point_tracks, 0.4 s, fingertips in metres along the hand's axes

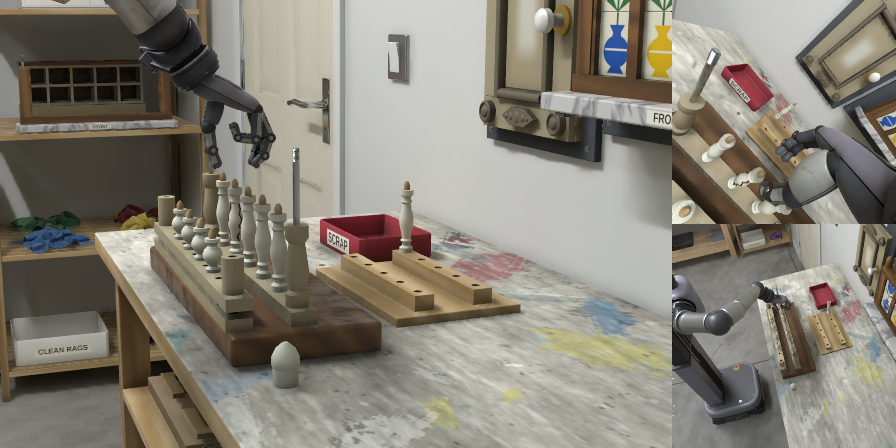R -130 -84 1352, 0 98 20, 94 -7 34, 37, tips 13 15 104, 20 64 105, 6 64 106, -8 33 56. Base. Camera 364, 0 -98 -20
0: (232.8, 64.2, 1.329)
1: (213.3, 158.9, 1.343)
2: (255.9, 156.7, 1.362)
3 thumb: (0.013, 0.015, 0.104)
4 index: (0.020, 0.064, 0.105)
5 middle: (0.006, 0.064, 0.106)
6 ring: (-0.008, 0.033, 0.056)
base: (0.000, 0.000, 0.000)

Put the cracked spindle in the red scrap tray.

0: (231.4, 84.4, 1.333)
1: (211.9, 178.5, 1.348)
2: (254.6, 176.1, 1.367)
5 middle: (0.006, 0.065, 0.106)
6 ring: (-0.008, 0.033, 0.055)
